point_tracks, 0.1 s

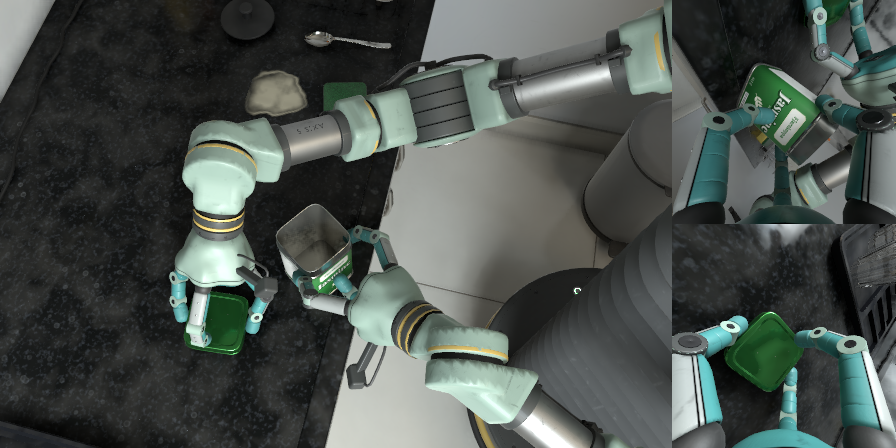R -162 134 870, -14 86 49, -94 3 -34, 65, tips 0 -53 146, 19 11 141, -35 31 146. L -3 58 855, -57 -35 75, -82 20 -54, 59, tips 0 48 146, 18 -10 141, -36 -25 146. Camera 880, -1 -40 -92
0: (215.3, 248.4, 0.812)
1: (242.5, 323.9, 0.885)
2: (176.3, 329.6, 0.855)
3: (0.000, -0.053, 0.146)
4: (0.019, 0.011, 0.141)
5: (-0.035, 0.031, 0.146)
10: (392.8, 310.3, 0.766)
11: (306.8, 275.9, 0.834)
12: (357.9, 261.5, 0.877)
13: (0.000, 0.048, 0.146)
14: (0.018, -0.010, 0.141)
15: (-0.036, -0.025, 0.146)

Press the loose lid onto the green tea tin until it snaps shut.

0: (212.8, 244.5, 0.801)
1: (234.0, 321.8, 0.871)
2: (180.8, 326.6, 0.847)
3: (0.000, -0.030, 0.143)
4: (0.015, 0.008, 0.140)
5: (-0.020, 0.004, 0.140)
10: (392.8, 310.7, 0.769)
11: (312.3, 275.2, 0.842)
12: (353.7, 263.7, 0.876)
13: (0.000, 0.026, 0.142)
14: (0.015, -0.009, 0.140)
15: (-0.014, -0.005, 0.139)
